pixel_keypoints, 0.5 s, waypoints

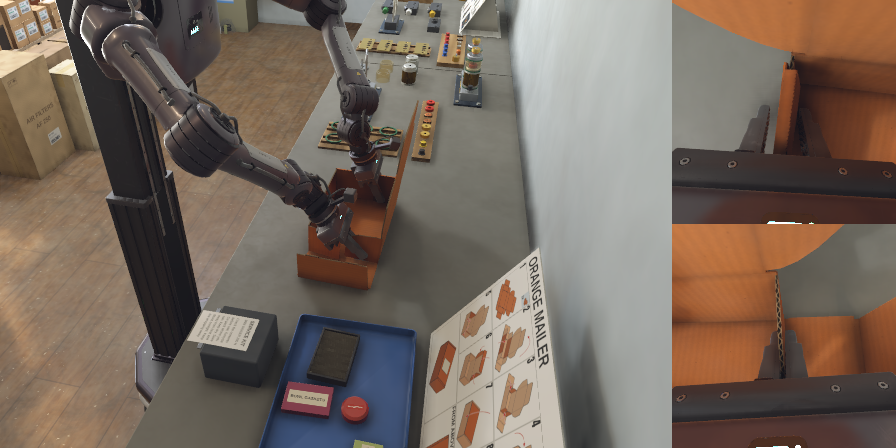R 61 67 1244, 64 68 37, -20 61 -77, 3. L 123 -82 1444, 38 71 59, -22 69 -69, 30. Base. Camera 851, 1 -79 -62

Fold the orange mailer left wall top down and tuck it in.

R491493505525538506523551502 L529405506544465501545452499 B500500500
